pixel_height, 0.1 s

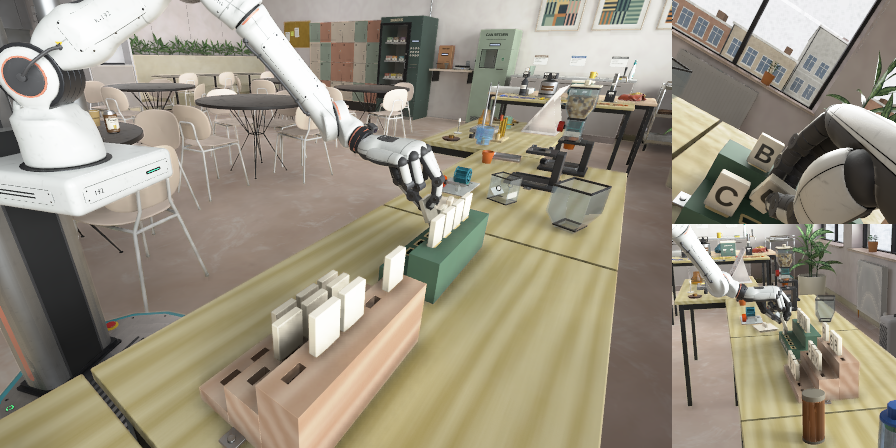R 213 299 767, 45 87 -22, 66 -49 -57, 6, tips 22 51 176, 33 80 177, 10 78 177, -15 61 79, -31 59 73. Base. Camera 418, 1 43 90, 100 -2 0

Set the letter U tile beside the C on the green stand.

R426201117500500499494t501526490i498489496m498486493r500500500l501500501 B500500500
